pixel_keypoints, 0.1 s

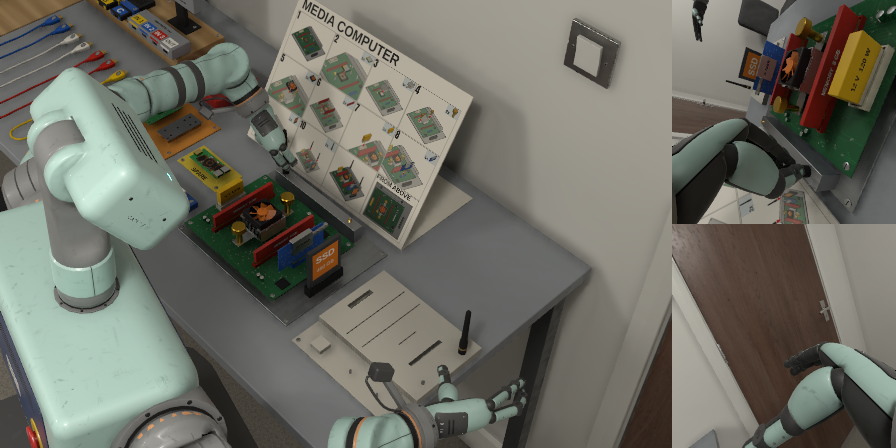R 183 197 1270, 34 -39 86, 94 16 -30, 81, tips 13 -10 103, 18 89 104, 3 90 105. L -95 -114 1840, 31 51 80, -51 -62 59, 0, tips 20 -35 102, 16 -50 106, 3 -44 105. Base. Camera 1306, 1 -69 -72

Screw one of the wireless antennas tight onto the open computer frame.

R620809500604718500682742500 L424348500445401500450411500t493494498i501513495m501503498 B500500500
